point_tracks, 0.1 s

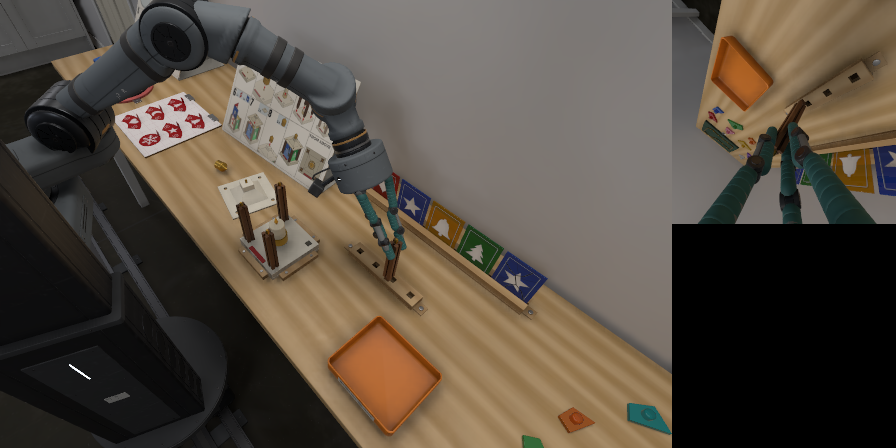R 106 44 696, 38 86 35, -56 -9 83, 21. Base. Camera 1490, 2 -65 -76
0: (368.9, 189.7, 0.654)
1: (398.5, 247.5, 0.679)
2: (383.6, 244.5, 0.713)
base: (0.000, 0.000, 0.000)

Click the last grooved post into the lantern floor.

0: (346.7, 178.4, 0.667)
1: (372.0, 235.4, 0.700)
2: (365.4, 234.1, 0.717)
